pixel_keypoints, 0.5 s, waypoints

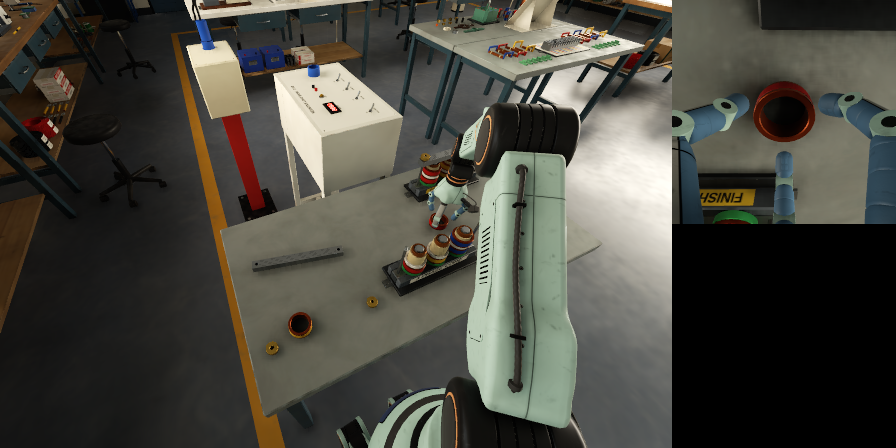R 341 -27 905, -1 65 76, -100 -7 5, 68, tips 0 -42 146, 36 21 146, -36 21 146. Base. Camera 709, 0 -65 -76

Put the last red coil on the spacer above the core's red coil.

R613451514614493513589490513t500503500i498499500m503499500
